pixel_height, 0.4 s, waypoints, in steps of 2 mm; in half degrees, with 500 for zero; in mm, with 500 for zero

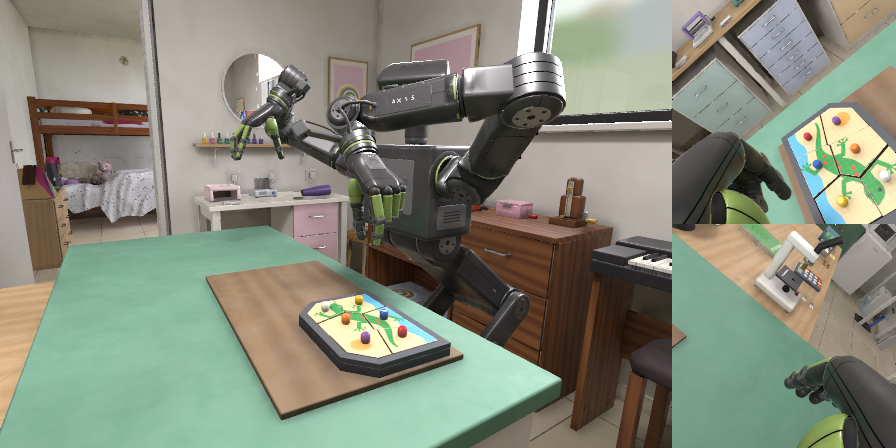R -198 30 1010, 0 100 0, -85 0 -52, 96, tips 15 -12 123, 21 106 124, 4 106 125, -13 107 122, -28 104 102. L 55 148 613, -1 100 -1, -46 1 89, 15, tips 15 -26 124, 15 -68 126, 6 -43 71, -10 -40 66, -22 -40 58. Camera 1083, 0 20 98, 100 -1 0

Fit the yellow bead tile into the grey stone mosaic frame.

R259154527 L372217480500528500501t500501500i500500500m500500502r500500500l501500501
